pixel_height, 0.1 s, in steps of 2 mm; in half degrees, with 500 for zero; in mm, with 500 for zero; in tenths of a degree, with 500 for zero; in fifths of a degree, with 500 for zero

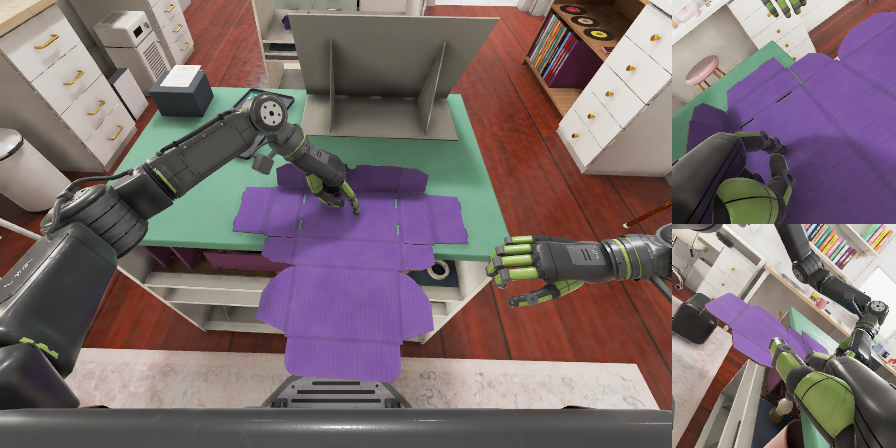R 300 475 198, -40 92 4, -91 -40 11, 0, tips 64 95 80, 23 80 105, 5 84 111, -13 79 106, -31 68 91. L -19 491 396, 1 100 -10, -99 2 10, 0, tips 33 -78 94, 30 -110 121, 6 -40 64, -9 -38 59, -21 -37 55. Base. Head 0 55. Camera 1229, 0 82 57, 100 0 0

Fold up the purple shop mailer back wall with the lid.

R513313364500494503501t500500500i500499500m500500501r500500500l500500500 L327207364500500502500t501500500i499501501m500500500r500500500l500500500 B500500500
